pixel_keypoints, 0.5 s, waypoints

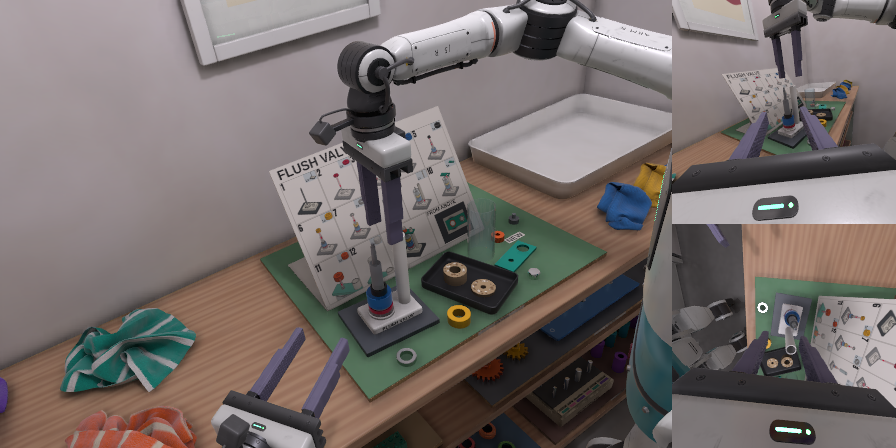R 78 3 775, 15 82 55, -43 -45 78, 57. L -24 171 673, 41 -56 72, 90 12 -42, 60. Base. Camera 682, -15 -82 -55

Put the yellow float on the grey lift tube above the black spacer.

R610457500627568499598533500 L440782501508686501458668501 B500500500
